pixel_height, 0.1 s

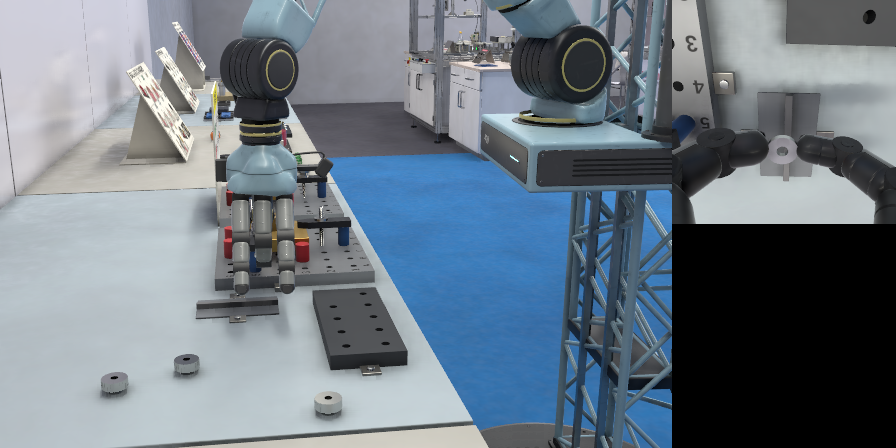R -110 356 1091, -1 100 0, 10 0 -100, 20, tips 0 -24 157, 30 108 170, 0 19 160, -30 110 169. Base. Camera 427, 0 27 96, 100 1 0

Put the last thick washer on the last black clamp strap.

R259228106500526499485t500503499i500501499m500497499r500505497 B500500500
